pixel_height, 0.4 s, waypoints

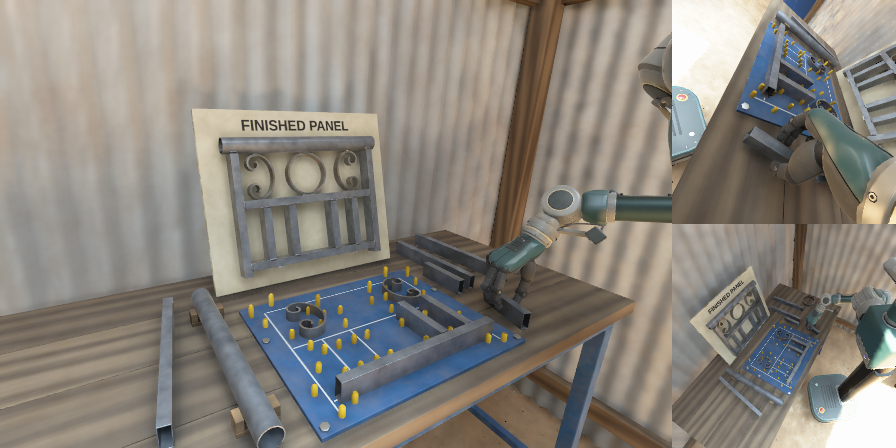R 368 369 678, 0 100 1, -97 0 -25, 33, tips 15 23 125, 23 71 125, 6 71 125, -10 40 66, -22 39 59. Base. Camera 400, 1 30 95, 100 -3 0

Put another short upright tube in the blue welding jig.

R505299032500500500485t500510500i500493500m500492500r500500499l500500500 B500500500
